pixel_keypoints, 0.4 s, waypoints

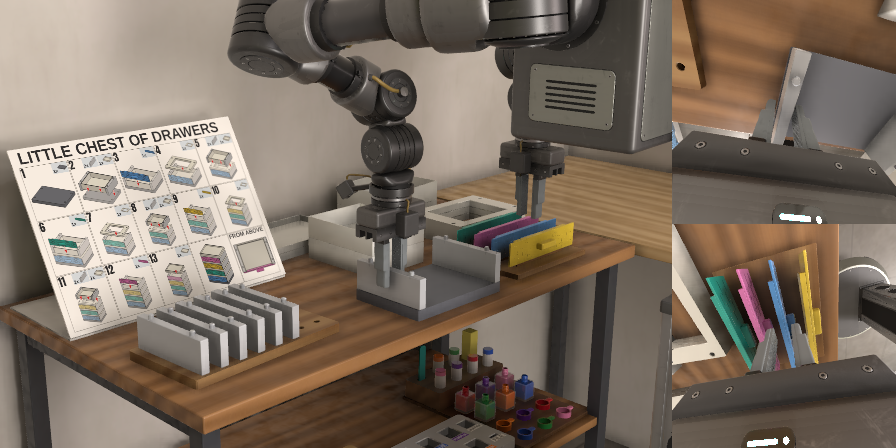R 353 -26 1858, 0 96 28, 69 20 -69, 21. L 86 84 1612, 0 96 28, 73 -19 65, 24. Camera 1361, 0 -96 -28

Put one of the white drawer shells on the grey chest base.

R694382500 L554459498564563499543573497
